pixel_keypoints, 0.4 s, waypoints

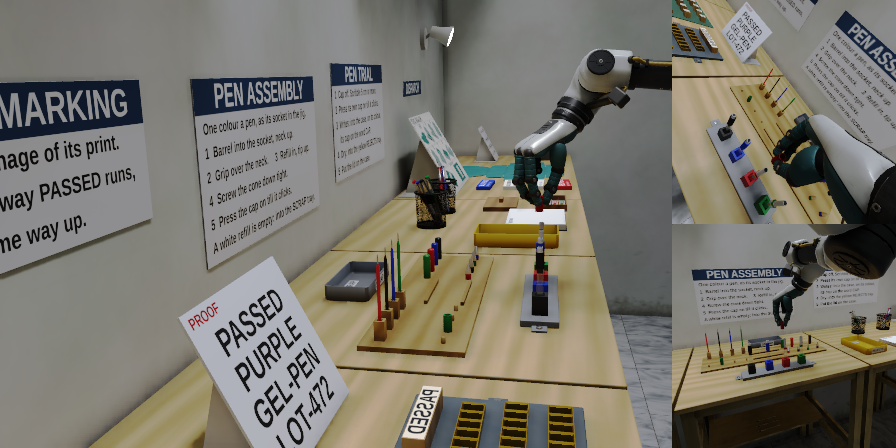R 354 -46 1219, 0 99 14, -97 3 -23, 4, tips 15 36 124, 25 55 126, 6 55 125, -10 42 56, -22 42 51. Base. Camera 394, -5 -98 -20

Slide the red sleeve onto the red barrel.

R706358503708462503699462504t502511496i498493498m500495498r500500500l500500500 B500500500
